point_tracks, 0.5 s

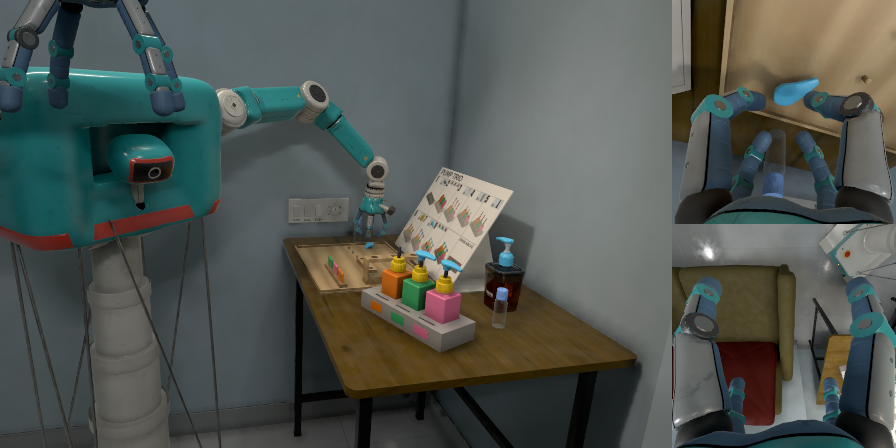R -193 -105 396, -3 97 26, 54 -20 82, 126, tips 0 -73 123, 72 0 123, 0 72 123, -72 0 123. L 108 28 1534, -9 93 36, -17 34 -92, 45, tips 0 32 122, 30 0 122, 0 -27 123, -26 0 123. Base. Camera 1222, 3 -97 -26
0: (90.0, -63.1, 0.365)
1: (8.1, 95.6, 0.336)
2: (175.2, 98.9, 0.456)
3: (0.000, -0.073, 0.123)
4: (0.072, 0.000, 0.123)
5: (0.000, 0.072, 0.123)
6: (-0.072, 0.000, 0.123)
10: (372.8, 196.7, 1.491)
11: (367.3, 235.5, 1.504)
12: (369.4, 228.2, 1.564)
13: (0.000, 0.032, 0.122)
14: (0.030, 0.000, 0.122)
15: (0.000, -0.027, 0.123)
16: (-0.026, 0.000, 0.123)
base: (0.000, 0.000, 0.000)

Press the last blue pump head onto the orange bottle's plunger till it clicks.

0: (90.3, -63.0, 0.365)
1: (8.5, 95.6, 0.336)
2: (175.5, 99.0, 0.456)
10: (372.5, 185.9, 1.487)
11: (372.6, 225.4, 1.490)
12: (367.9, 219.9, 1.551)
13: (0.000, 0.029, 0.123)
14: (0.029, 0.000, 0.123)
15: (0.000, -0.029, 0.123)
16: (-0.029, 0.000, 0.123)
